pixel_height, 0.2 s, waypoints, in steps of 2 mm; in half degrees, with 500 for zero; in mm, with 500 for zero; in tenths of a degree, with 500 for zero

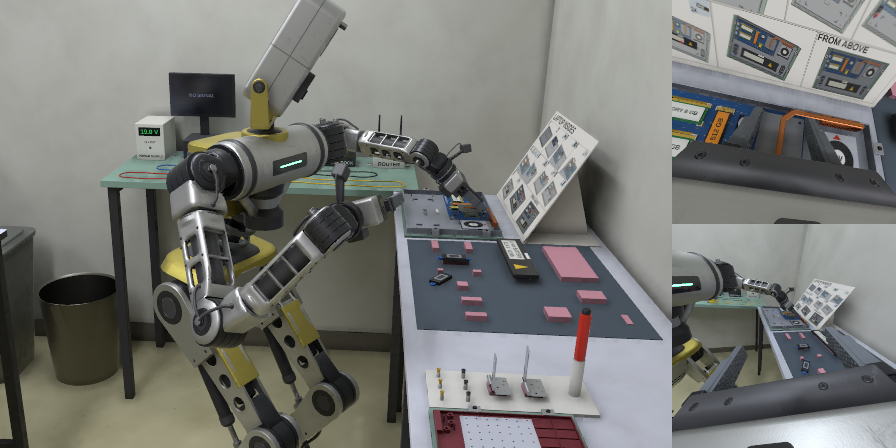R 73 407 1309, 38 8 92, 87 -36 -32, 110. L 402 569 1868, 76 65 -3, -5 1 -100, 59. Base. Camera 1415, 1 32 95, 100 -2 0

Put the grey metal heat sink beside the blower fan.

L479204421500500500496 B500500500
